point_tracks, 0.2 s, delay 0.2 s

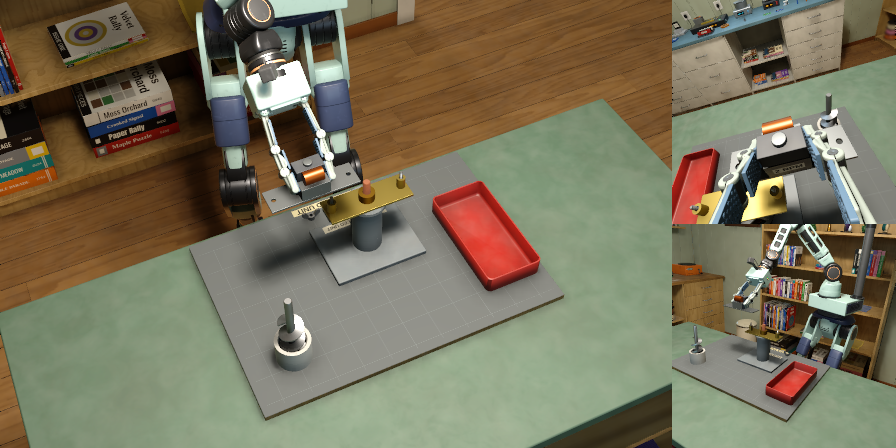R -44 -81 1534, 36 93 -4, -91 34 -24, 51. Base. Camera 1388, -3 -64 -77
0: (282.4, 106.6, 1.539)
1: (328.1, 166.9, 1.543)
2: (288.6, 181.1, 1.526)
base: (0.000, 0.000, 0.000)

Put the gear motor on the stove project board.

0: (236.5, 137.4, 1.529)
1: (279.5, 199.3, 1.530)
2: (244.4, 211.7, 1.515)
